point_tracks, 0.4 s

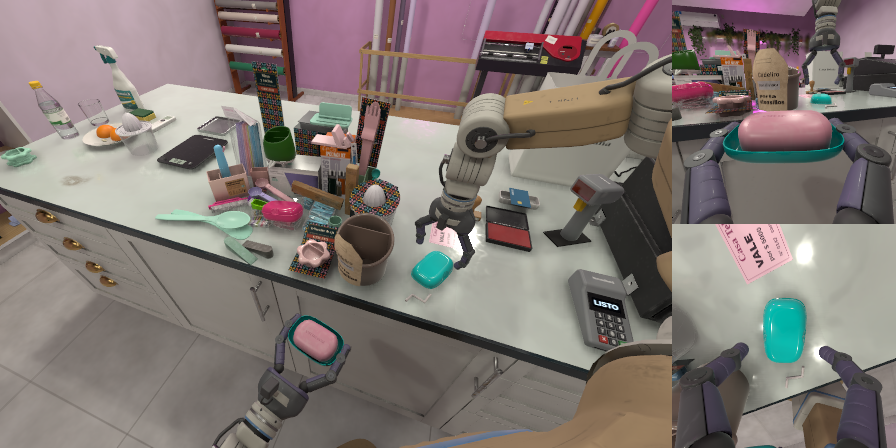R 235 62 653, 3 70 71, 68 51 -53, 83, tips 0 -50 146, 0 49 146. L -33 220 565, 54 -66 53, 84 36 -40, 101, tips 0 59 146, 0 -58 147. Camera 571, 0 -72 -69
0: (451.4, 212.0, 0.567)
1: (419.0, 238.0, 0.680)
2: (458.1, 263.4, 0.625)
3: (0.000, -0.050, 0.146)
4: (0.000, 0.049, 0.146)
10: (279.2, 393.8, 0.502)
11: (344.1, 351.1, 0.540)
12: (294.1, 319.3, 0.589)
13: (0.000, 0.059, 0.146)
14: (0.000, -0.058, 0.147)

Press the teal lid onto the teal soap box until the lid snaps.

0: (448.3, 221.8, 0.587)
1: (417.2, 245.6, 0.700)
2: (455.2, 270.7, 0.646)
4: (0.000, 0.050, 0.146)
10: (279.2, 393.8, 0.501)
11: (340.8, 349.0, 0.543)
12: (296.9, 321.2, 0.585)
13: (0.000, 0.024, 0.145)
14: (0.000, -0.004, 0.138)
